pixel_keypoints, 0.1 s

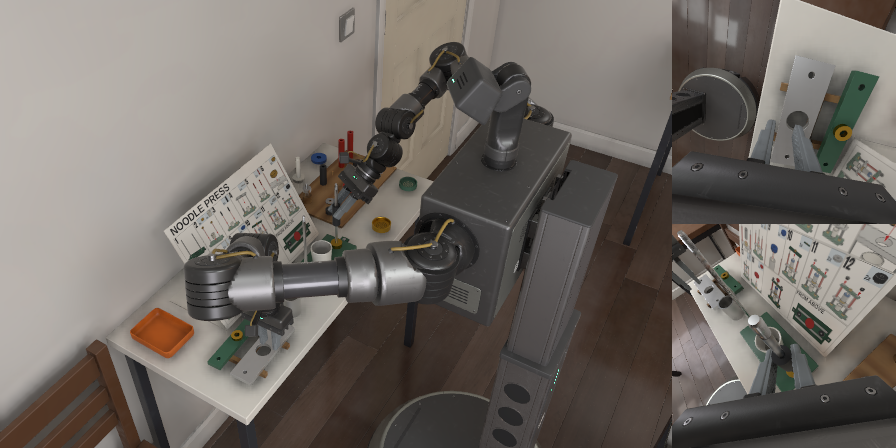R 0 -34 1834, -62 76 21, -47 -57 67, 20. L -154 272 1593, 1 75 66, -87 -32 38, 24. Base. Camera 1322, -1 -75 -66

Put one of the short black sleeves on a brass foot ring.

R527447516501502517496492513 L430621500 B500500500
